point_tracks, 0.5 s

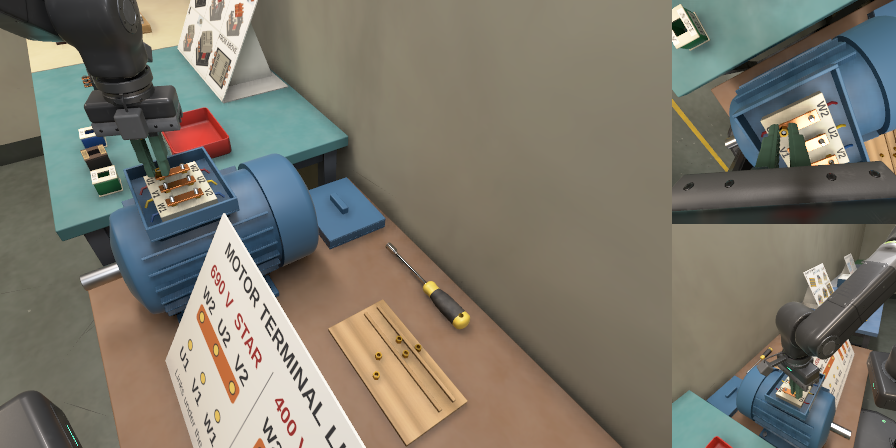R -279 -89 620, -1 72 70, 98 -12 13, 10. Base. Camera 629, 1 -71 -70
0: (129.3, 93.7, 0.537)
1: (146.2, 167.2, 0.618)
2: (166.3, 165.3, 0.622)
base: (0.000, 0.000, 0.000)

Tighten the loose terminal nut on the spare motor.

0: (129.1, 93.6, 0.536)
1: (141.0, 167.6, 0.617)
2: (171.1, 164.8, 0.623)
